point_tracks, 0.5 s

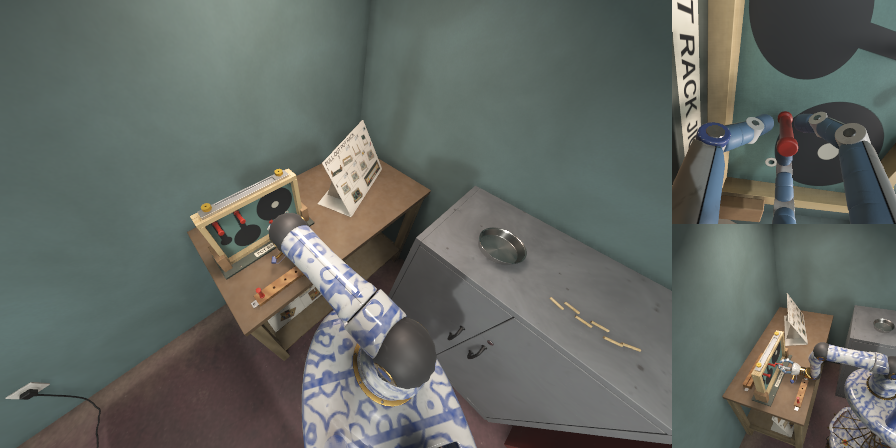R -254 14 941, -67 -60 44, 21 -72 -66, 26, tips 0 -21 146, 18 10 146, -18 11 146. Base. Camera 834, 0 -63 -78
0: (291.2, 244.7, 0.888)
1: (274.4, 230.1, 0.956)
2: (274.8, 222.3, 0.926)
3: (0.000, -0.021, 0.146)
4: (0.018, 0.010, 0.146)
5: (-0.018, 0.011, 0.146)
base: (0.000, 0.000, 0.000)

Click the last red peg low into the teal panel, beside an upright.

0: (291.2, 253.8, 0.801)
1: (276.4, 244.0, 0.892)
2: (275.2, 234.2, 0.870)
5: (-0.019, 0.011, 0.146)
